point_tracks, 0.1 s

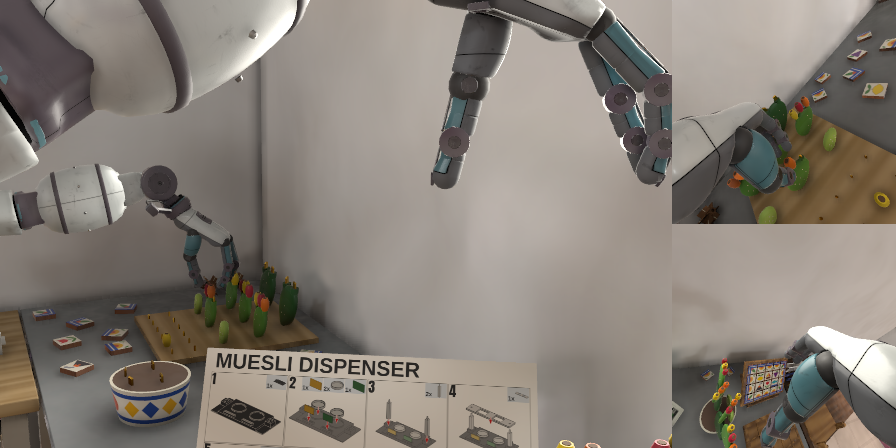R 152 -46 553, 9 98 18, 96 -3 -29, 119, tips 21 -14 152, 30 130 154, 6 130 155. L -291 128 1742, -3 97 25, -100 -1 -8, 30, tips 22 -33 154, 34 -83 155, 10 -83 155. Camera 629, 1 -98 -21
0: (535.2, -8.5, 0.532)
1: (447.6, 165.7, 0.574)
2: (643.8, 154.6, 0.533)
3: (0.021, -0.014, 0.152)
4: (0.030, 0.130, 0.154)
5: (0.006, 0.130, 0.155)
10: (208.6, 228.3, 1.711)
11: (198.5, 278.3, 1.740)
12: (220.1, 278.3, 1.744)
13: (0.022, -0.033, 0.154)
14: (0.034, -0.083, 0.155)
15: (0.010, -0.083, 0.155)

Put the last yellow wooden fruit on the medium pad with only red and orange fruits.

0: (535.0, -8.8, 0.532)
1: (447.5, 165.5, 0.573)
2: (643.7, 154.4, 0.532)
10: (205.3, 220.5, 1.700)
11: (194.3, 270.9, 1.728)
12: (217.8, 270.9, 1.733)
13: (0.022, -0.031, 0.154)
14: (0.034, -0.085, 0.155)
15: (0.010, -0.085, 0.155)
